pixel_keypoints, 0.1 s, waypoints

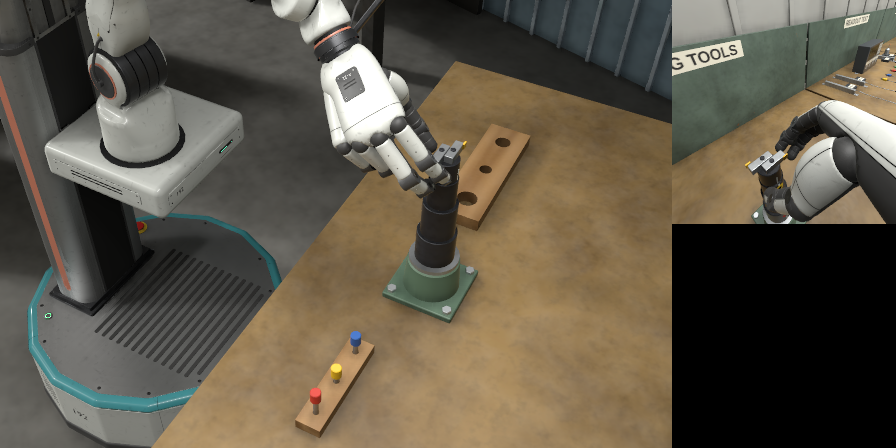R 133 -91 1193, 60 56 57, 2 70 -71, 57, tips 21 27 177, 34 105 178, 9 104 177, -14 58 88, -30 55 81. Base. Camera 1043, 0 -71 -70

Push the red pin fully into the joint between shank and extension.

R535320497580375498586427497t500501500i500500500m500500500r500500503l501500503 B500501500
